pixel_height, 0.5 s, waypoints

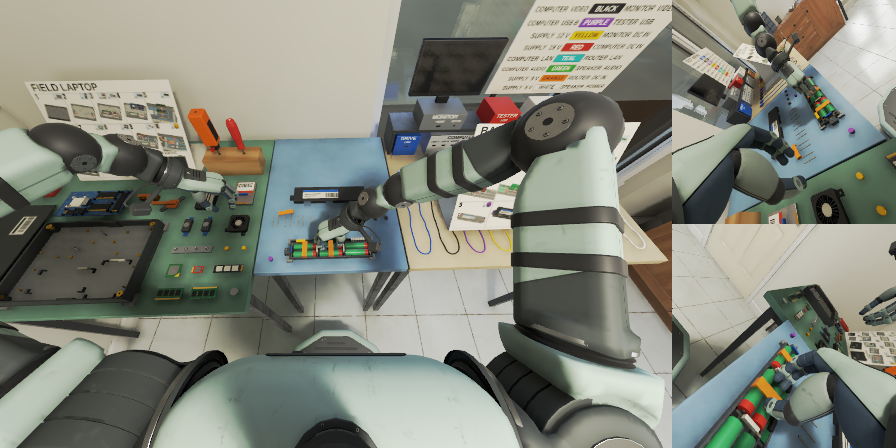R -13 567 280, 0 100 1, -100 0 -6, 20, tips 12 24 104, 19 57 105, 5 56 106, -9 36 47. L -276 444 325, 1 100 -1, -94 0 -34, 24, tips 13 -21 104, 20 -58 105, 5 -57 105, -8 -34 55. Base. Head 0 58. Camera 608, 0 85 53, 100 0 0

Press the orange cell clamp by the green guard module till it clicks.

R330244044500503500498t500500499i501498500m500499500r501498507 L222206165t500499500i500501500m500500500r500500499 B500500500 E500499
